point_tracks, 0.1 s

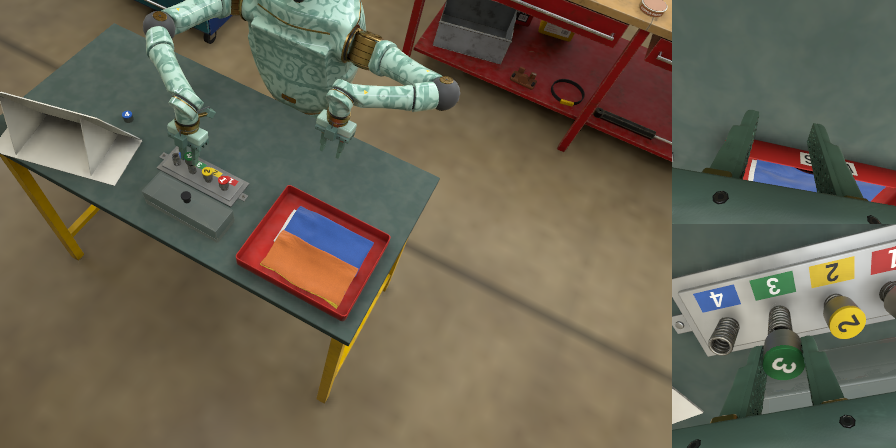R -446 -201 1636, -16 63 76, 88 44 -18, 31. L -16 -227 1651, -17 62 77, 89 43 -16, 44. Base. Camera 2271, 9 -51 -85
0: (186.6, 126.8, 1.545)
1: (181.6, 153.6, 1.641)
2: (195.5, 160.5, 1.632)
10: (336.3, 119.2, 1.559)
11: (339.0, 153.3, 1.646)
12: (320.5, 144.7, 1.656)
base: (0.000, 0.000, 0.000)

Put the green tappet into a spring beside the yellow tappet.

0: (186.9, 127.1, 1.547)
1: (182.6, 154.2, 1.642)
2: (194.8, 160.3, 1.634)
10: (336.3, 119.1, 1.559)
11: (339.0, 153.3, 1.646)
12: (320.5, 144.7, 1.656)
